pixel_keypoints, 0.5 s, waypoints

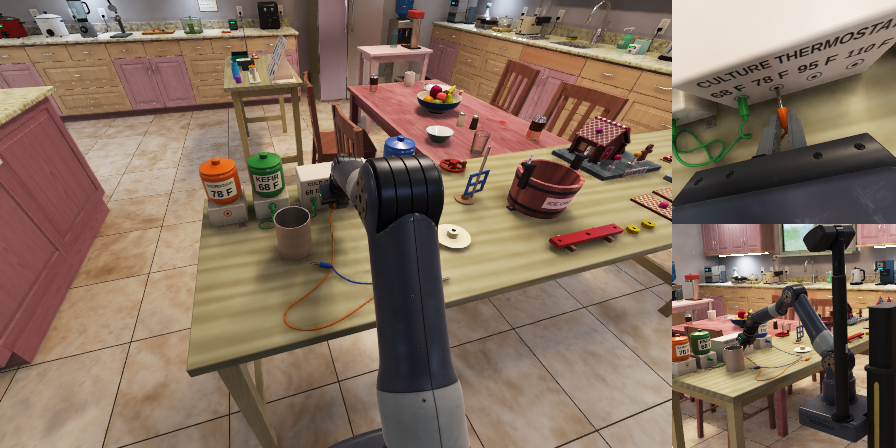R -6 -64 907, -15 28 95, 96 -18 21, 13. Base. Head -14 40. Camera 588, 0 -77 -64

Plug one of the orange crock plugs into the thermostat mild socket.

R502439520492463519499462517 B500500500 E499500
